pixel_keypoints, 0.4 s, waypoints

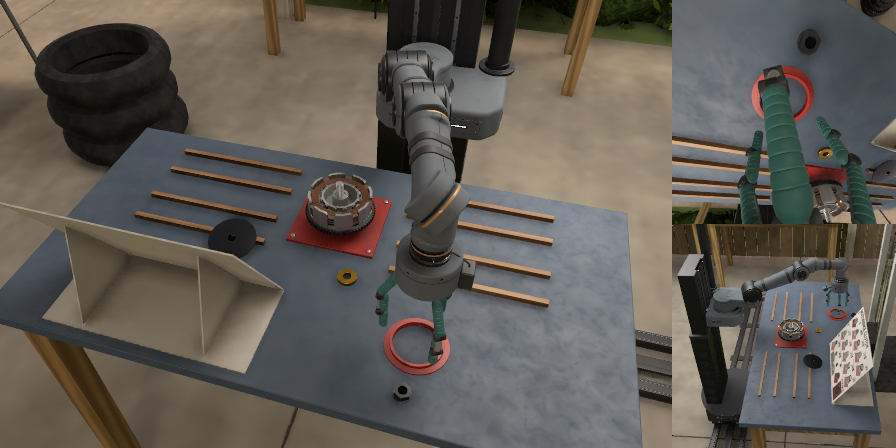R 145 183 1009, 1 72 70, -70 50 -50, 110. Base. Camera 893, -2 -71 -70

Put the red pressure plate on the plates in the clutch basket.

R586610521602640518556706521 B500500500
